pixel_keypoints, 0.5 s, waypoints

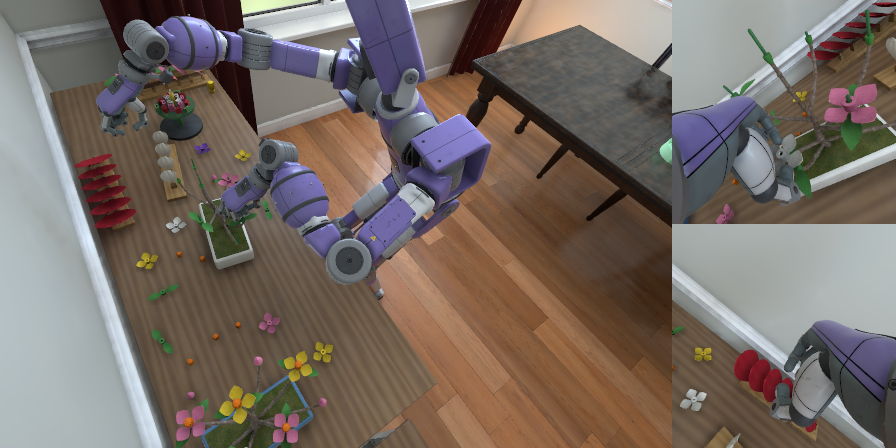R -513 -227 848, -15 58 80, -75 47 -47, 9, tips 17 30 106, 17 65 108, 6 43 74, -10 40 66. L -254 -28 909, -13 53 84, 87 -35 36, 19, tips 17 -23 106, 17 -70 108, 7 -43 69, -10 -41 61. Base. Camera 923, 11 -55 -83

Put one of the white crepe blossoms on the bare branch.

R277299500299361498291365502t500500500i500500500m500500500r500500499 L402449506411483508400490511t500498499i500503499m500500500r500500501 B500500500
